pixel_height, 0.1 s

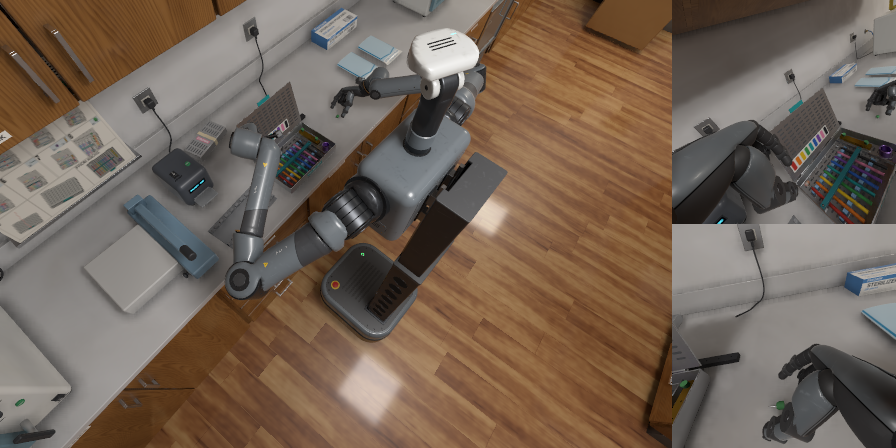R 61 1082 1089, -46 74 -48, -48 25 84, 39, tips 17 9 125, 27 86 127, 6 44 75, -13 40 66. L -207 867 705, 19 96 20, 48 8 -87, 11, tips 17 -27 123, 25 -65 125, 6 -44 75, -13 -40 67. Base. Camera 1121, 4 90 44, 100 -4 0

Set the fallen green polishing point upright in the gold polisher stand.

R338109039500500500528t501479497i502520497m500500500r500500500 L260145253500500500499t500500500i500500500m500500500r500500500 B500500500
